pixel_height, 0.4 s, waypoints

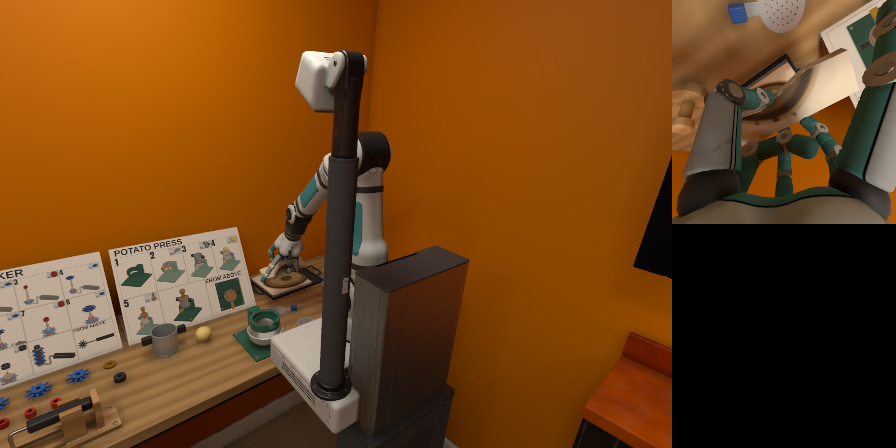R -162 609 1237, -25 90 34, -64 -42 65, 44, tips 0 -32 145, 112 -37 129, 18 24 148, -16 24 148, 20 7 93. Base. Camera 767, 2 34 94, 100 -5 0

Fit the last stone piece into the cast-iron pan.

R291258142474559509485t500508497i500500500m496492497r502496498l500500500 B500500500
